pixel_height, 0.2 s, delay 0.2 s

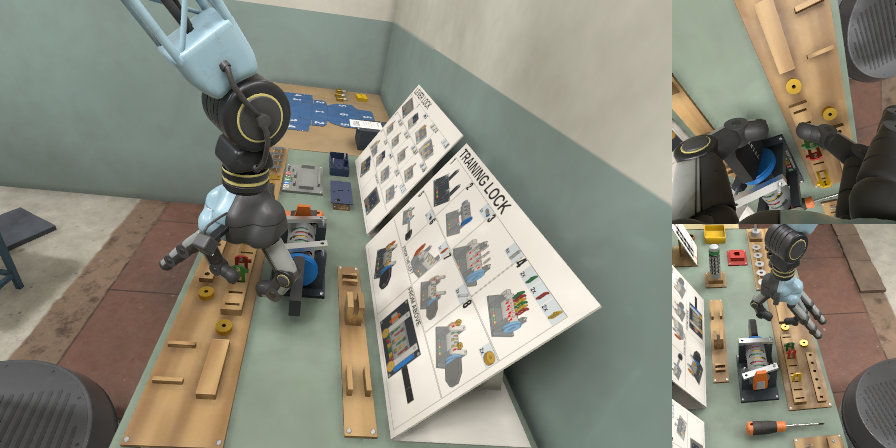R -91 415 438, -1 100 -1, -92 0 38, 34, tips 0 -32 159, 30 124 157, 0 25 160, -30 124 158. Camera 487, 7 54 84, 99 -12 0

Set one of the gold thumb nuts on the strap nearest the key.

R225310043500424500498t500503499i500500499m500501499r500501498
